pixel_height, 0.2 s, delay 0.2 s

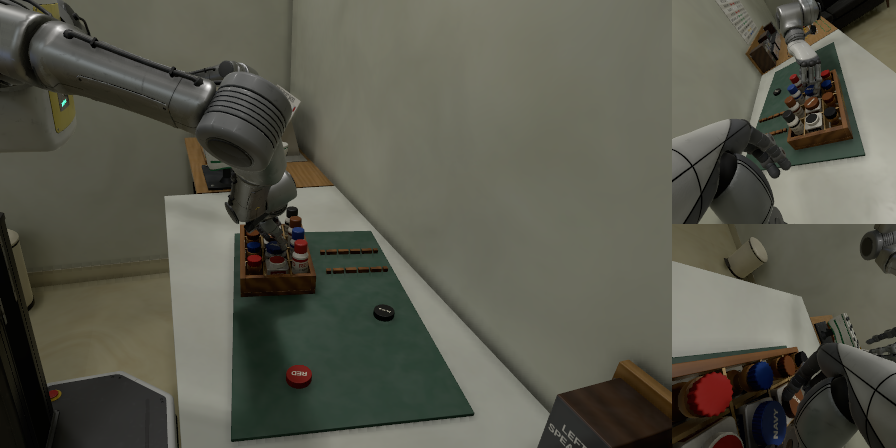R -116 539 1013, 33 90 28, -66 0 75, 33, tips 13 16 134, 16 85 135, 7 47 80, -11 43 71. L -210 425 1369, 0 100 0, -64 0 77, 60, tips 12 -13 134, 26 -89 136, 7 -89 135, -11 -44 71. Base. Camera 636, 3 43 90, 100 -7 0

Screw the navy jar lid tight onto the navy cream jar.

R274240099499476502499t499499500i500500500m500500500r500500500 L257152211500500500501t500500500i500500500m500500500r500500500 B500500500
